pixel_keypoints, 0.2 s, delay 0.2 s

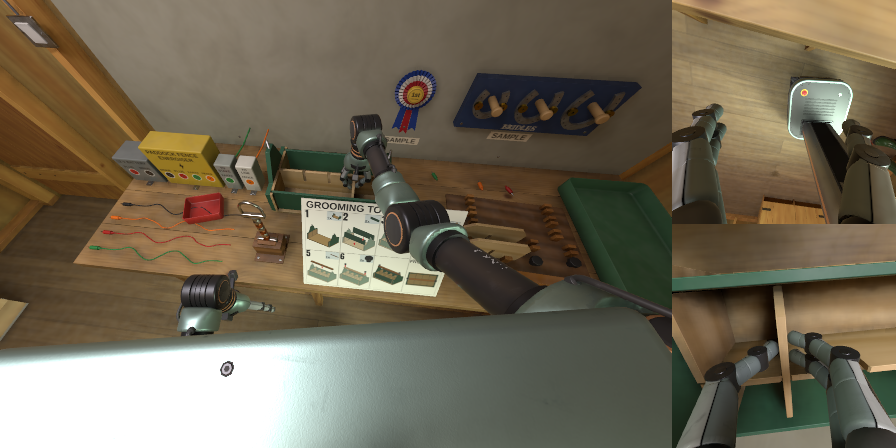R 63 -143 814, -7 47 88, -99 -15 1, 9, tips 0 -14 145, 12 12 146, -12 12 146. L -267 256 675, 0 50 87, 100 -5 3, 126, tips 0 75 145, 12 -74 147, -12 -74 147. Base. Camera 741, 0 -50 -87

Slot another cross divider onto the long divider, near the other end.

R531391413530433428514426429t500489500i500512500m500511500 L393615500434625500385630500 B500500500
